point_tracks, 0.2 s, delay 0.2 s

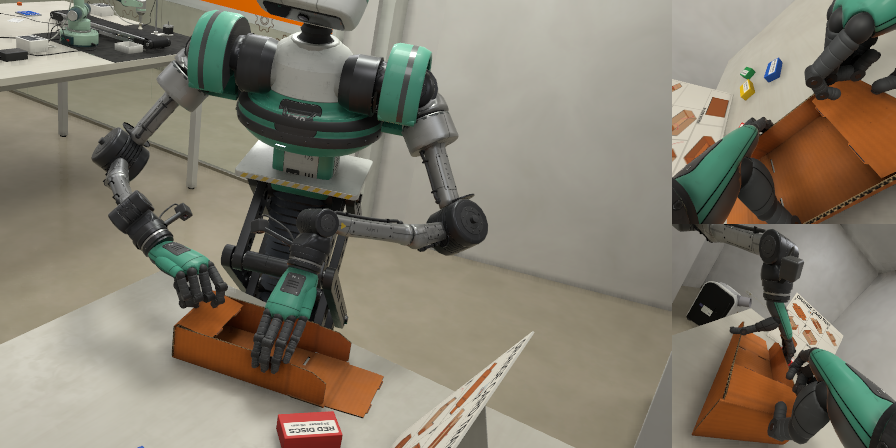R -228 152 1298, 24 96 14, 78 -11 -61, 21, tips 17 22 105, 17 73 108, 7 43 74, -10 40 66, -22 40 59. L -103 208 1291, -12 89 45, 32 -39 86, 96, tips 13 36 106, 20 -127 109, 4 -128 110, -13 -125 110, -29 -120 89. Base. Camera 772, 14 -90 -41
0: (186.4, 243.9, 1.281)
1: (196.7, 310.0, 1.310)
2: (212.5, 309.2, 1.285)
3: (0.017, 0.022, 0.105)
4: (0.017, 0.073, 0.108)
5: (0.007, 0.043, 0.074)
6: (-0.010, 0.040, 0.066)
7: (-0.022, 0.040, 0.059)
10: (281.9, 283.9, 1.237)
11: (288.4, 325.4, 1.341)
12: (262.5, 360.9, 1.241)
13: (0.013, 0.036, 0.106)
14: (0.020, -0.127, 0.109)
15: (0.004, -0.128, 0.110)
16: (-0.013, -0.125, 0.110)
17: (-0.029, -0.120, 0.089)
base: (0.000, 0.000, 0.000)

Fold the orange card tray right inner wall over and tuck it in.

0: (195.0, 256.4, 1.272)
1: (193.3, 318.7, 1.318)
2: (211.4, 324.3, 1.288)
3: (0.018, 0.015, 0.112)
6: (-0.010, 0.041, 0.066)
7: (-0.021, 0.040, 0.059)
10: (282.5, 291.1, 1.245)
11: (288.0, 333.7, 1.347)
12: (262.4, 368.0, 1.245)
13: (0.015, 0.030, 0.111)
14: (0.021, -0.126, 0.110)
16: (-0.012, -0.124, 0.111)
